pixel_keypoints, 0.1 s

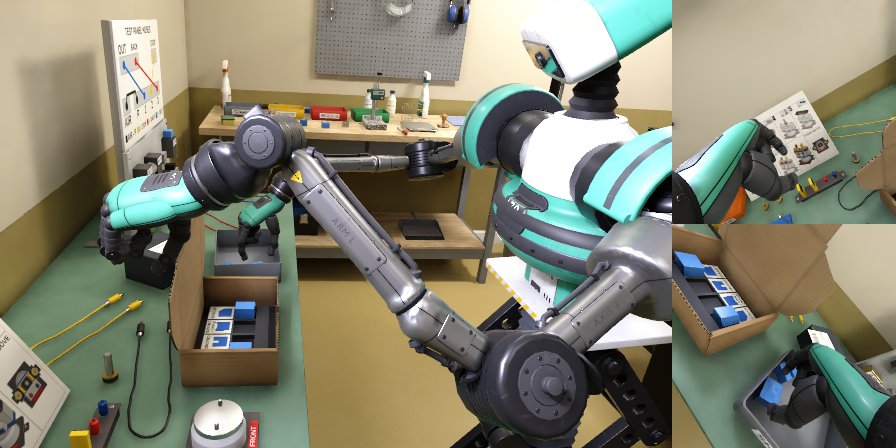R -180 66 1125, -7 92 39, -88 13 -47, 30, tips 15 15 125, 15 78 125, 6 44 74, -10 40 66, -21 39 59. L -223 40 555, -33 79 52, 94 27 20, 17, tips 15 -25 124, 15 -69 125, 6 -44 74, -10 -40 66, -21 -39 60. Base. Camera 570, 6 -92 -38

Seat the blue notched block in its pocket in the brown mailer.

R422474503429545502412549505t500500500i501500500m500500500r500500500l500500500 L318417500318556499289546501t500500500i500500500m500500500r500500500l500500499
